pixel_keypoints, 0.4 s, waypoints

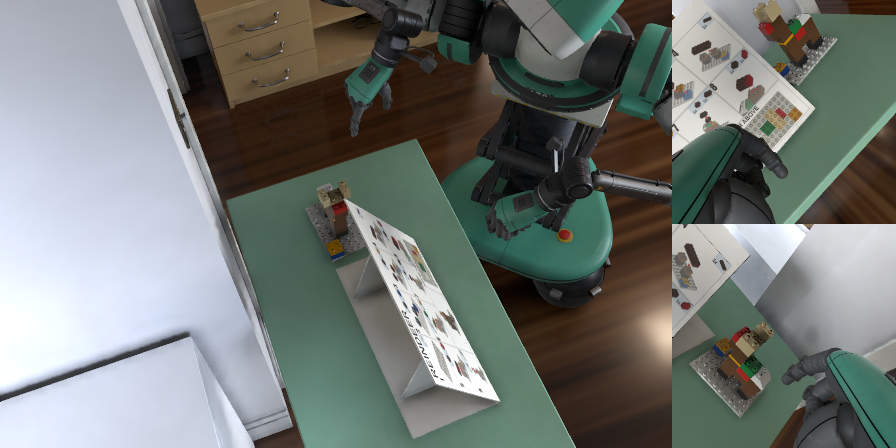R 74 -229 1671, 8 53 84, -79 55 -27, 58, tips 10 -2 124, 21 97 126, 6 45 63, -10 43 56, -22 42 51. L 362 8 1647, 5 51 86, 100 -8 -1, 30, tips 15 -16 124, 15 -77 125, 7 -44 74, -10 -40 66, -22 -39 59. Base. Camera 1546, -8 -53 -84

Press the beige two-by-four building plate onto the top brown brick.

done
